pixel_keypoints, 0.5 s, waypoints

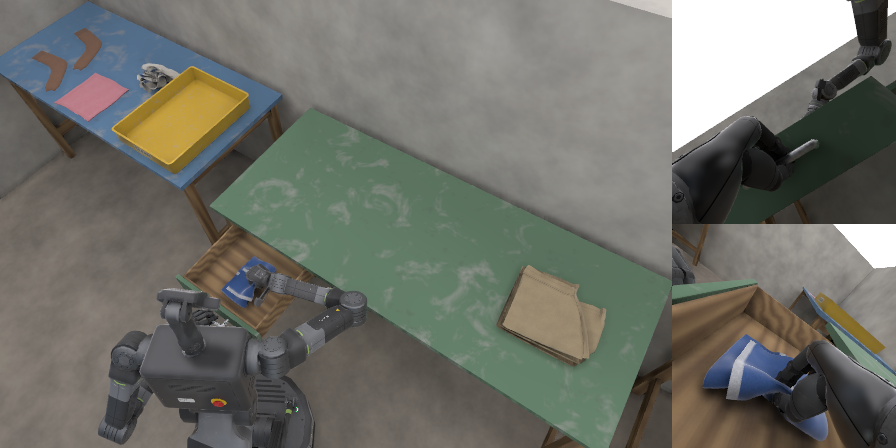R -336 240 1945, -22 39 90, -76 -64 9, 5, tips 13 30 124, 22 51 126, 5 50 127, -13 49 123, -27 49 109. L -479 368 1881, 72 -36 60, -20 72 67, 0, tips 15 -39 123, 22 -49 125, 5 -44 121, -12 -47 121, -27 -46 108. Base. Camera 2458, -6 -55 -83

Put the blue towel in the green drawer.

R423578504421592504419589503t507542479i496474487m500486492r501498499l499500500 L351660499378640500378635500t501468484i497520490m500503499r500500500l499502499 B500500500
